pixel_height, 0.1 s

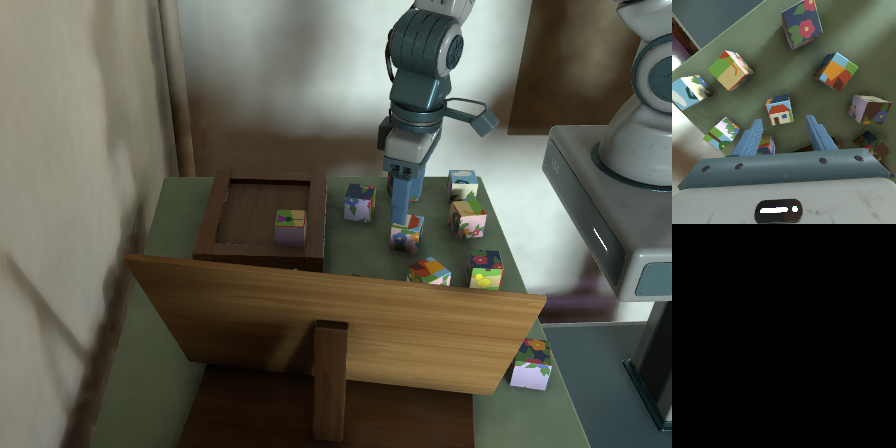R 111 534 801, -2 100 1, -37 0 -93, 62. Camera 612, 2 58 81, 100 -3 0

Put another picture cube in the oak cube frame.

R409204071500488499500
